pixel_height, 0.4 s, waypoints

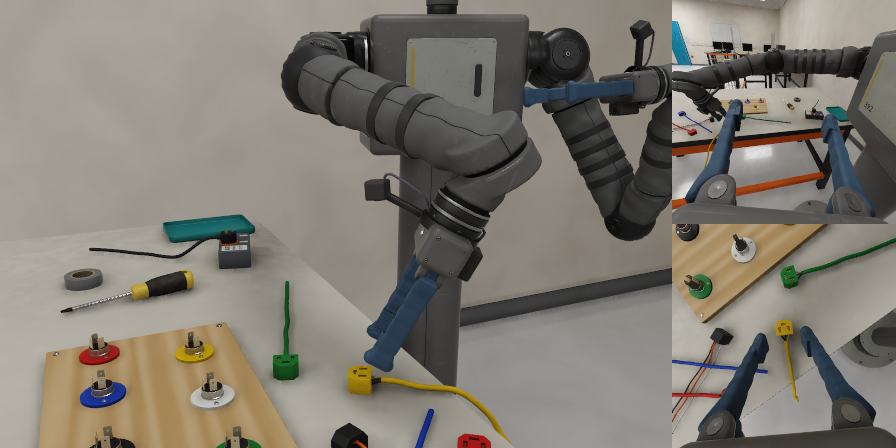R 53 326 650, -45 89 4, 10 0 100, 52. L 351 66 1016, -98 7 -18, -17 11 98, 124. Camera 389, 0 27 96, 100 1 0

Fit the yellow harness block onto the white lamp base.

R362368027500502499500 L549094323
